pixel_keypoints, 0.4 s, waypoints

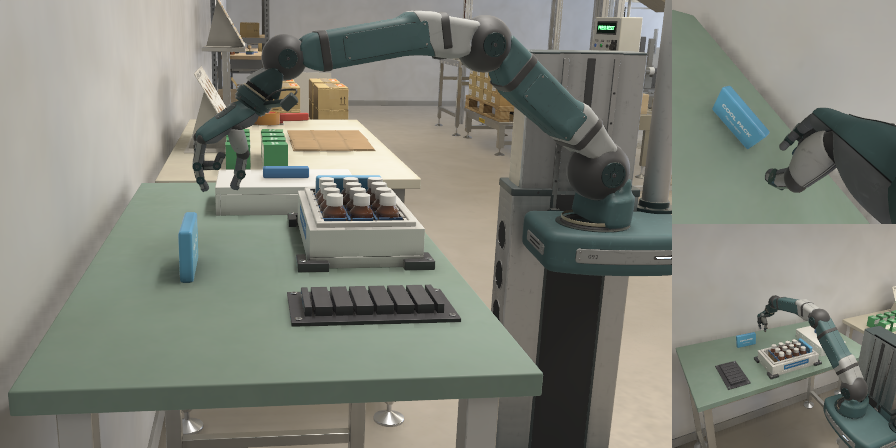R -196 -69 1303, -2 96 28, -97 5 -26, 21, tips 15 22 124, 15 72 126, 6 44 74. Base. Camera 393, 2 -97 -26

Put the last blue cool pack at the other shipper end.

R382332501394437501373438502t500500500i500500500m500500501 B611495447
